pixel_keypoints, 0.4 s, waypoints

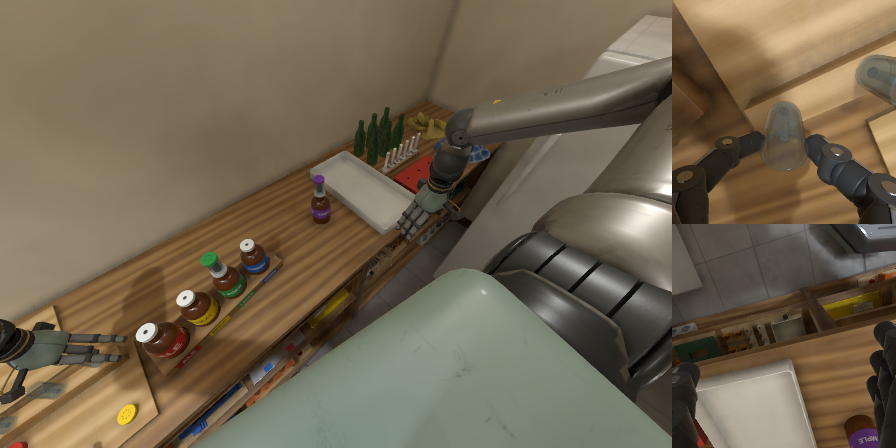R 268 -9 720, 1 61 79, -85 42 -31, 126, tips 0 -75 145, 23 74 147, 0 74 147, -23 74 147. L -653 341 590, -1 61 79, -98 17 -13, 29, tips 0 25 144, 23 -96 134, 0 -22 146, -23 -94 136. Base. Camera 1661, 0 -61 -79

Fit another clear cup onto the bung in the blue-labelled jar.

R597453500601480501567509498 L181668443226687454243682451t500490497i500508506m500516494r500510506 B500500500
